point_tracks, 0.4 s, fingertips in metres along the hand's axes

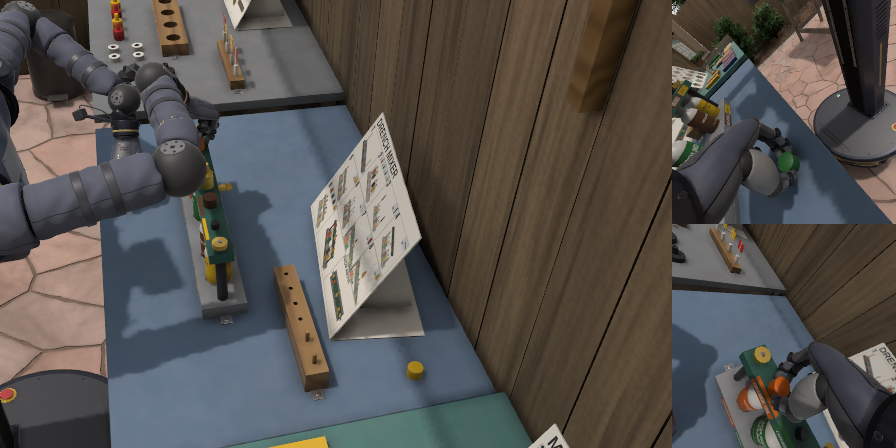R -308 -186 1664, -5 77 64, 68 -44 59, 21, tips 14 26 124, 24 62 125, 6 62 125, -10 43 56, -22 42 51. L -500 -70 1767, -6 76 64, -13 -64 75, 21, tips 15 -27 124, 25 -63 126, 6 -64 125, -10 -40 63, -21 -39 57. Base. Camera 1129, 5 -76 -64
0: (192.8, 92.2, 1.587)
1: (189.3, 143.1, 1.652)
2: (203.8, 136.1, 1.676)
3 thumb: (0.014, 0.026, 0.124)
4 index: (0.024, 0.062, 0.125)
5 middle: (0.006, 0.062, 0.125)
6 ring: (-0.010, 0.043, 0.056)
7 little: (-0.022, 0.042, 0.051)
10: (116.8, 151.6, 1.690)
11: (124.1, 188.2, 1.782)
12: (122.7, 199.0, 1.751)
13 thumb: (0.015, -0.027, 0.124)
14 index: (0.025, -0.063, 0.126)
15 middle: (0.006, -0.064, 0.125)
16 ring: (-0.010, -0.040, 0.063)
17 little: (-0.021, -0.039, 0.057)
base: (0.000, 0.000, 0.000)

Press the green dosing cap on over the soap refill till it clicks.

0: (192.4, 89.1, 1.583)
1: (187.8, 140.8, 1.646)
2: (204.7, 132.7, 1.674)
3 thumb: (0.014, 0.022, 0.125)
4 index: (0.024, 0.065, 0.125)
5 middle: (0.006, 0.066, 0.126)
6 ring: (-0.011, 0.043, 0.056)
7 little: (-0.021, 0.041, 0.051)
10: (116.2, 141.4, 1.670)
11: (123.3, 180.9, 1.757)
12: (122.5, 187.7, 1.737)
13 thumb: (0.017, -0.046, 0.119)
14 index: (0.022, -0.051, 0.123)
15 middle: (0.005, -0.056, 0.122)
16 ring: (-0.010, -0.040, 0.059)
17 little: (-0.021, -0.040, 0.054)
